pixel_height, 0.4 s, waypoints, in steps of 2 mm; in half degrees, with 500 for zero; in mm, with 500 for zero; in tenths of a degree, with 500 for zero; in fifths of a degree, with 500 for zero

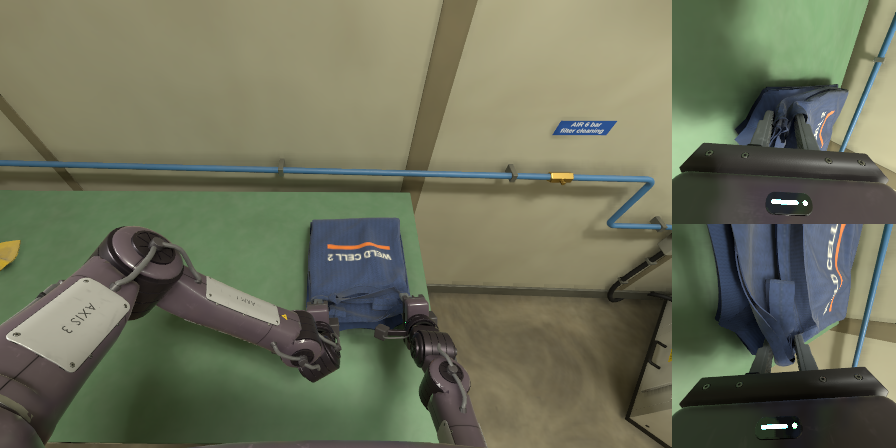R 172 779 350, -5 67 74, -5 -75 66, 29. L -43 779 334, -5 67 74, -5 -74 67, 30. Base. Head 0 52. Camera 1643, 0 79 61, 100 0 0

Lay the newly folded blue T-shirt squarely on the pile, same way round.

R406311434500501500501 L318317435500500500501 B500500500
